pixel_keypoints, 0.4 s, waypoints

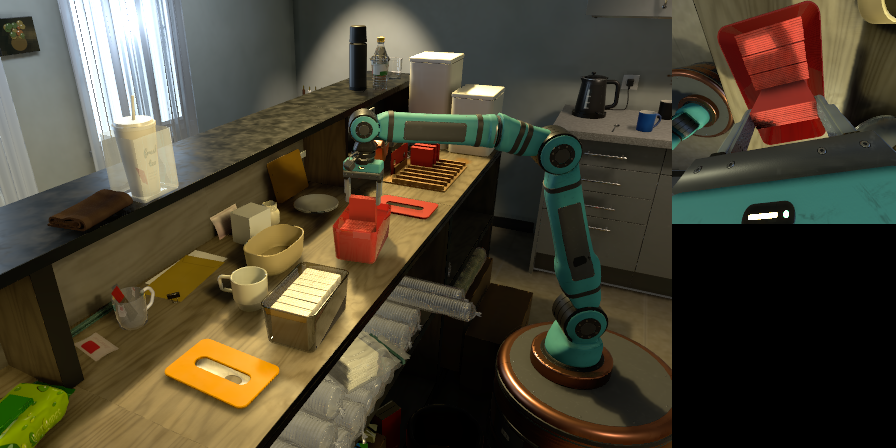R 82 -75 1587, 2 90 43, -95 -12 28, 82. Base. Camera 774, -2 -90 -43

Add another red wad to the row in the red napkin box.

R526433514540490515511485513 B500500500
